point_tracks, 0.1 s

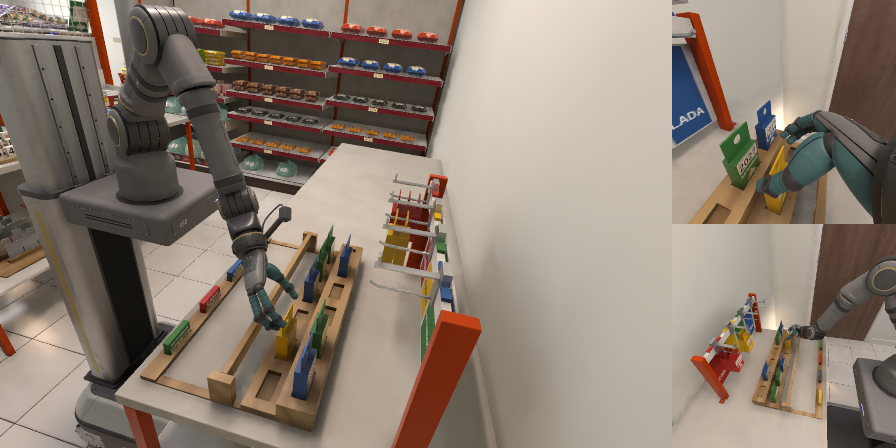R -88 148 568, 60 76 24, -22 45 -86, 61, tips 13 2 105, 18 76 105, 4 77 105. Base. Camera 1313, 11 -87 -48
0: (239.1, 256.9, 0.539)
1: (292.8, 292.1, 0.603)
2: (276.3, 323.4, 0.533)
3: (0.013, 0.002, 0.105)
4: (0.018, 0.076, 0.105)
5: (0.004, 0.077, 0.105)
base: (0.000, 0.000, 0.000)

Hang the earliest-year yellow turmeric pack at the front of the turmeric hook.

0: (240.4, 274.3, 0.558)
1: (292.4, 306.6, 0.622)
2: (276.3, 338.8, 0.551)
3: (0.013, 0.003, 0.105)
